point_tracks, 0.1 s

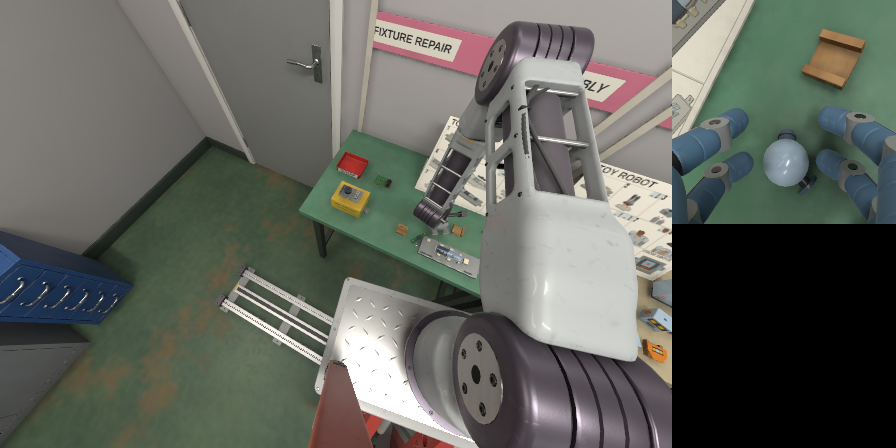R 410 -18 879, 51 7 86, 5 99 -11, 49, tips 18 -33 147, 18 33 147, -18 33 147, -18 -32 146. Base. Camera 1573, 0 -44 -90
0: (435.5, 215.4, 0.776)
1: (438.5, 209.7, 0.883)
2: (440.3, 227.1, 0.875)
3: (0.018, -0.033, 0.147)
4: (0.018, 0.033, 0.147)
5: (-0.018, 0.033, 0.147)
6: (-0.018, -0.032, 0.146)
base: (0.000, 0.000, 0.000)

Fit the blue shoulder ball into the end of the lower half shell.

0: (435.0, 216.0, 0.781)
1: (438.0, 210.2, 0.887)
2: (439.8, 227.5, 0.880)
